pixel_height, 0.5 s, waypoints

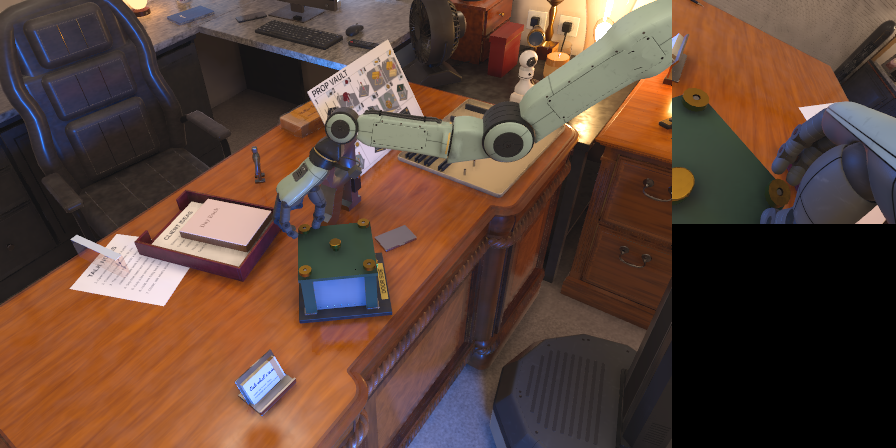R -143 831 975, 0 100 0, -95 0 -32, 37, tips 19 28 148, 31 84 149, 8 84 150, -13 49 80. Base. Camera 983, -5 65 76, 100 8 0

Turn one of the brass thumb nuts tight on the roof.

R303225152500500500486t500506500i500493500m500490500r500500500 B500500500
